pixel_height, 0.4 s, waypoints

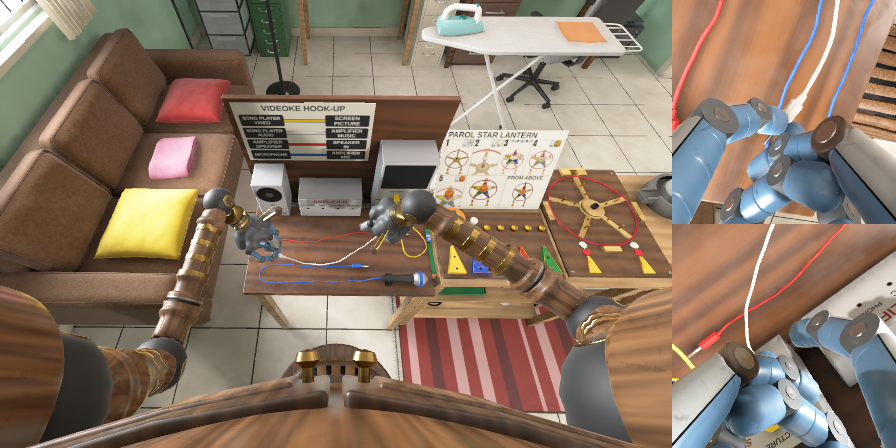R 130 832 463, -23 92 32, -19 -37 91, 0, tips 0 22 147, 20 0 179, 0 -24 103, -20 0 179. L -209 931 414, 42 89 -15, 84 -45 -31, 0, tips 0 -22 144, 9 0 175, 0 25 103, -9 0 175. Base. Head 0 60. Camera 1008, 0 87 49, 100 0 0

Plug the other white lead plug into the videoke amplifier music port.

R349235151495467512500t500506490i500500500m500499508r500500500 L275252077500500499500t500494492i484500489m500501508r516500489 B500500500 E501500
